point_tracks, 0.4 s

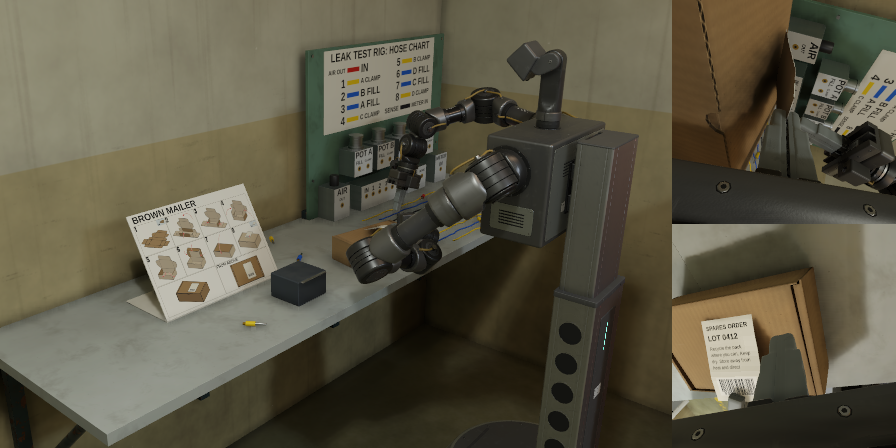R 204 -57 2445, -24 96 14, 74 9 67, 0. L 187 10 2327, -32 -12 94, -6 -99 -15, 0. Base. Camera 1721, 1 -94 -34
0: (405.2, 171.2, 2.427)
1: (394.0, 205.7, 2.438)
2: (398.1, 206.3, 2.451)
10: (409.5, 231.1, 2.214)
11: (393.6, 223.0, 2.325)
12: (393.9, 229.2, 2.328)
base: (0.000, 0.000, 0.000)

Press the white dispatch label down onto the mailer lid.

0: (396.2, 175.3, 2.407)
1: (385.0, 210.1, 2.417)
2: (389.1, 210.7, 2.431)
10: (409.8, 237.3, 2.220)
11: (393.7, 229.0, 2.331)
12: (394.0, 235.2, 2.333)
